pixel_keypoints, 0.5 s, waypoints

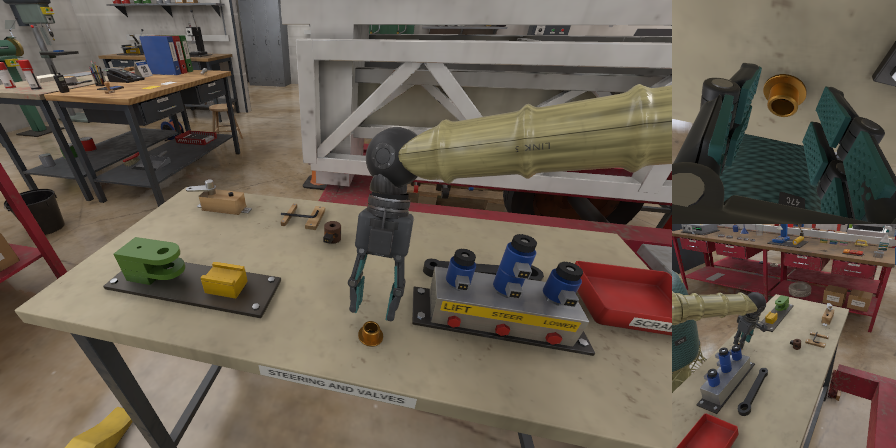R 64 125 517, -11 97 22, 96 16 -24, 46. Camera 1324, 0 -84 -54

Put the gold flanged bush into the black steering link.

R546540511516636511555650510
